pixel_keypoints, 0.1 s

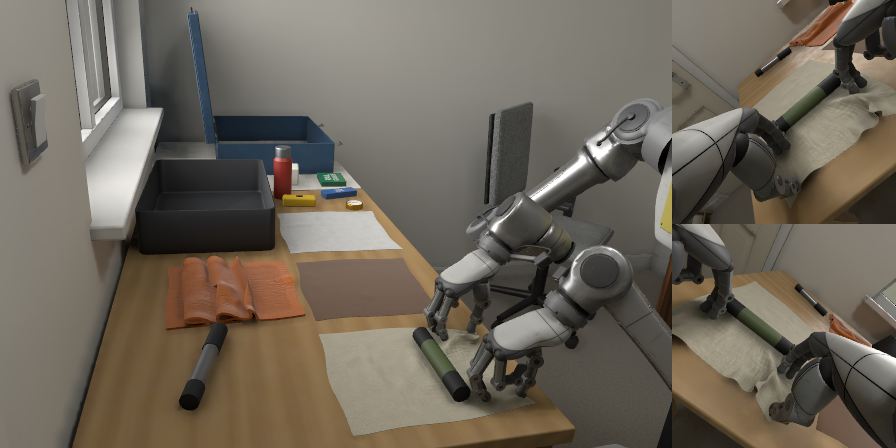R 224 193 1012, -4 93 36, -96 7 -29, 45, tips 14 20 134, 26 81 135, 7 81 135, -11 44 71. L 260 256 855, -4 93 36, 99 0 13, 43, tips 14 -21 134, 25 -81 135, 7 -81 135, -11 -44 72. Base. Camera 551, 5 -93 -36

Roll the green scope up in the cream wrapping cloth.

R627569501633653501604659502t500506499i499497500m500498500r500500500 L675647501675744499651746503t502481495i499509498m500509497r500500498 B500500500
